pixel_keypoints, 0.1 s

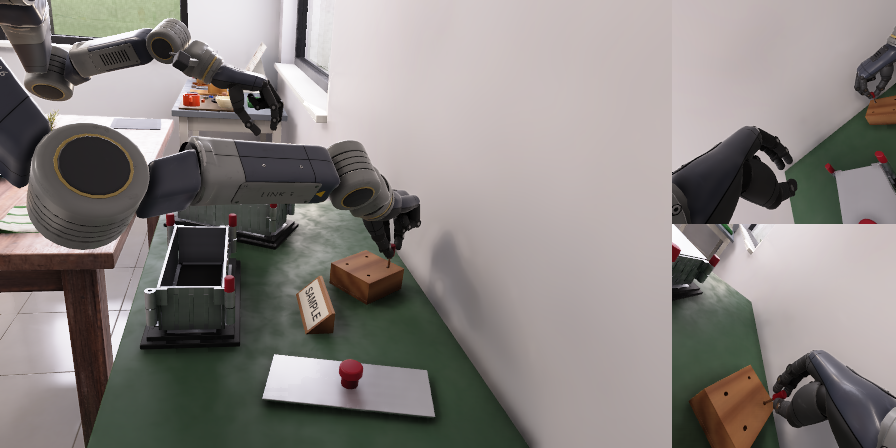R 89 37 841, 22 80 55, 36 -59 72, 5, tips 15 37 124, 24 55 125, 6 59 125, -10 40 60, -21 40 54. L -145 -199 1033, 31 87 39, -95 32 4, 20, tips 15 -29 125, 24 -64 126, 7 -64 126, -10 -40 66, -21 -39 60. Base. Camera 426, 8 -92 -38

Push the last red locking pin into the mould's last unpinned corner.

R541423490552523493556511489t501509497i499496498m500496498r500500497l500500498 L406265500420356500436349500t500500500i500500500m500500500r500500500l500500500 B500500500
